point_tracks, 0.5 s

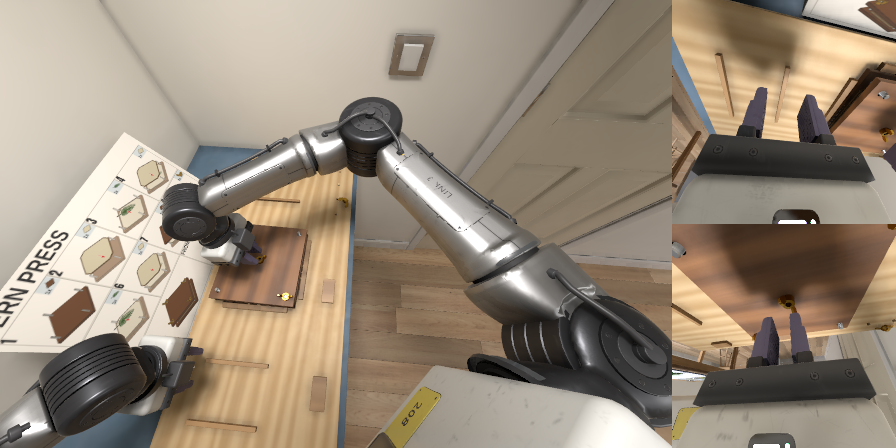R -195 70 511, 27 52 81, 14 -86 50, 17. L -278 263 413, 0 48 88, 8 -88 47, 40. Base. Camera 602, 0 -48 -88
0: (211.6, 227.3, 0.414)
1: (246.6, 261.4, 0.502)
2: (252.0, 246.3, 0.521)
10: (132.0, 373.1, 0.307)
11: (190.3, 347.2, 0.427)
12: (177.2, 385.6, 0.399)
base: (0.000, 0.000, 0.000)

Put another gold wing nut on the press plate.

0: (223.5, 231.5, 0.404)
1: (247.8, 262.1, 0.501)
2: (245.7, 247.3, 0.518)
10: (132.5, 372.7, 0.308)
11: (190.6, 347.0, 0.427)
12: (177.5, 385.4, 0.399)
